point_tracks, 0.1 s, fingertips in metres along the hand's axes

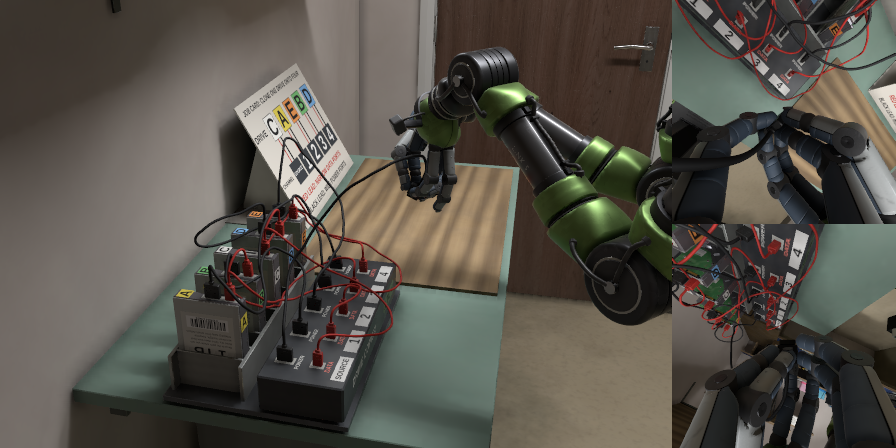R 128 -64 1193, -34 88 -33, 90 41 17, 17, tips 0 -13 146, 12 22 147, -12 20 149. L 131 -64 1191, -20 81 54, -39 -58 72, 16, tips 0 -2 141, 12 -16 144, -12 -54 147. Base. Camera 690, -2 -90 -43
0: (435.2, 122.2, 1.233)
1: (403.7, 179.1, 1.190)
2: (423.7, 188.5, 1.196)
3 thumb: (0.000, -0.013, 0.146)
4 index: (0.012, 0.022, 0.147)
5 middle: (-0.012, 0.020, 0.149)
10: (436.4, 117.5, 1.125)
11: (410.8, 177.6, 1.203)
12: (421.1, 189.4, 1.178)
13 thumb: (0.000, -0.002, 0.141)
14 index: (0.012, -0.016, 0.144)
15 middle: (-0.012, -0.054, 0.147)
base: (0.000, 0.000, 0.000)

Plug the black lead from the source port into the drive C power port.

0: (436.6, 123.6, 1.233)
1: (408.5, 182.1, 1.191)
2: (420.6, 188.0, 1.195)
3 thumb: (0.000, 0.000, 0.141)
4 index: (0.012, 0.021, 0.147)
5 middle: (-0.012, 0.003, 0.144)
10: (435.1, 116.2, 1.125)
11: (408.3, 174.8, 1.207)
12: (421.9, 190.1, 1.174)
13 thumb: (0.000, 0.026, 0.145)
14 index: (0.012, -0.027, 0.147)
15 middle: (-0.012, -0.024, 0.147)
